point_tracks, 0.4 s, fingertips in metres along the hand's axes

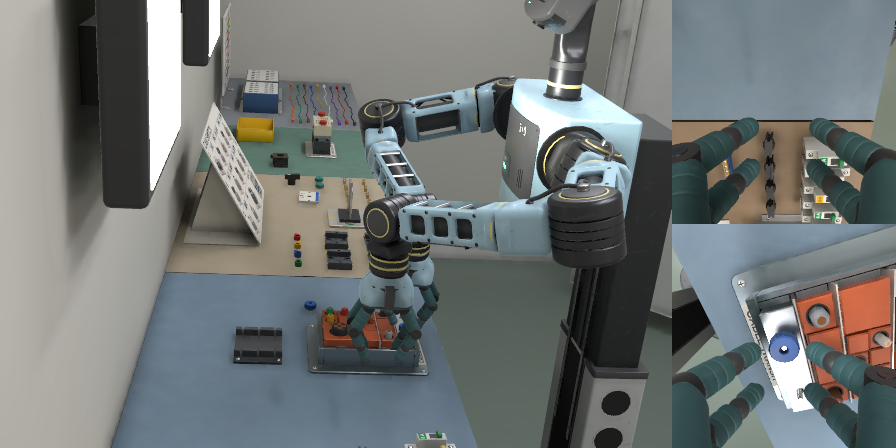R 138 176 1663, -4 89 45, -98 -13 17, 32, tips 18 -24 131, 19 24 131, -19 24 131, -19 -24 131. L 72 196 1367, -6 93 36, 100 4 7, 37, tips 19 27 131, 19 -26 131, -19 -27 131, -19 26 131. Base. Camera 1722, 6 -93 -36
0: (411.5, 259.7, 1.609)
1: (420.0, 316.0, 1.658)
2: (393.2, 312.1, 1.667)
3 thumb: (0.018, -0.024, 0.131)
4 index: (0.019, 0.024, 0.131)
5 middle: (-0.019, 0.024, 0.131)
6 ring: (-0.019, -0.024, 0.131)
10: (386.4, 278.0, 1.323)
11: (398.1, 346.9, 1.369)
12: (362.6, 346.0, 1.365)
13 thumb: (0.019, 0.027, 0.131)
14 index: (0.019, -0.026, 0.131)
15 middle: (-0.019, -0.027, 0.131)
16 ring: (-0.019, 0.026, 0.131)
base: (0.000, 0.000, 0.000)

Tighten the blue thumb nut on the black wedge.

0: (411.0, 266.0, 1.615)
1: (419.4, 321.1, 1.667)
2: (392.7, 317.0, 1.675)
10: (386.4, 278.0, 1.323)
11: (398.3, 346.9, 1.369)
12: (362.4, 346.0, 1.365)
14 index: (0.019, -0.027, 0.131)
